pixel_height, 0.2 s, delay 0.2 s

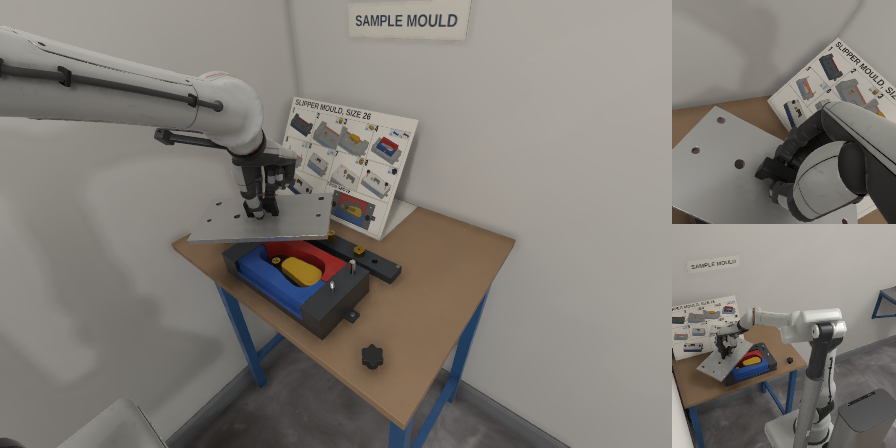R -188 376 588, -9 100 3, 11 -2 99, 8, tips 20 52 176, 34 84 178, 9 80 177, -15 61 79, -31 59 72. Base. Camera 525, -4 59 81, 100 6 0

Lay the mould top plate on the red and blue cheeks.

R274218154498545498492t503519494i498490497m499492496r500500500l501500500 B500500500
